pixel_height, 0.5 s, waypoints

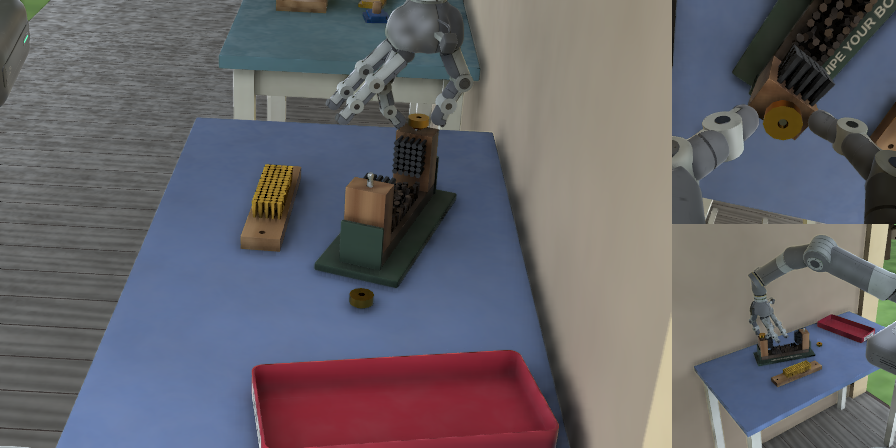R 148 577 1492, 0 100 0, -97 0 -23, 40, tips 0 -33 176, 30 125 157, 0 30 178, -30 125 157. Camera 729, 2 46 89, 100 -4 0

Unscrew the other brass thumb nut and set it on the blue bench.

R417112152500499500485t500508500i500500500m500492500r500500500
